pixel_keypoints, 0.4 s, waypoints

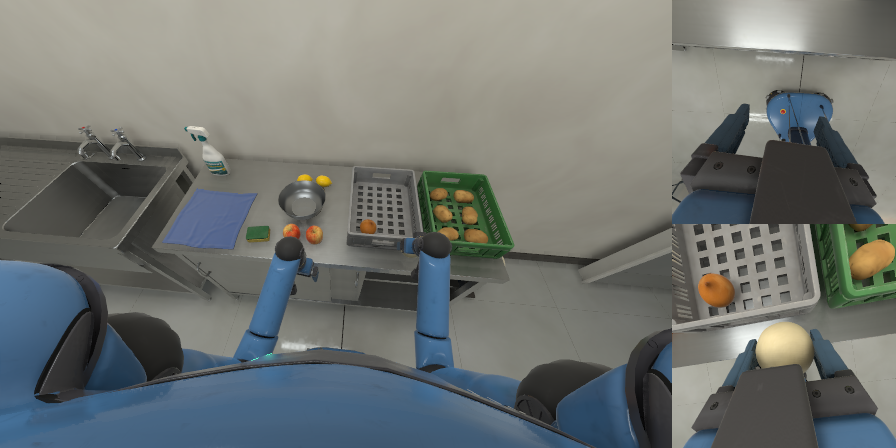R 269 83 807, 5 11 99, 100 8 -6, 72. L -123 181 808, 2 49 87, 98 18 -12, 94. Camera 1759, 0 -57 -82

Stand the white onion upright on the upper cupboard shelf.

R587586502564574502587578503 L460557509
